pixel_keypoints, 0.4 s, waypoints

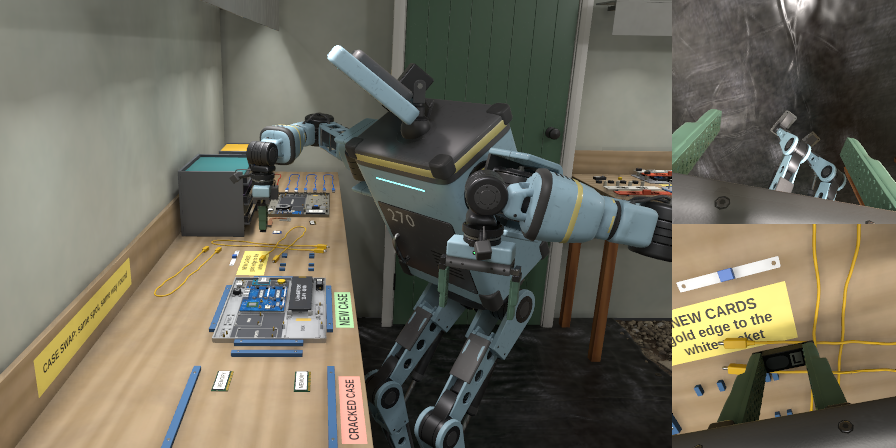R -215 -2 1767, -2 96 29, -1 -29 96, 35. L 252 146 1072, -1 96 28, -90 -13 41, 110. Base. Camera 591, 1 -96 -28

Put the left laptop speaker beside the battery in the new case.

R432458419432526422434518419 L644525500
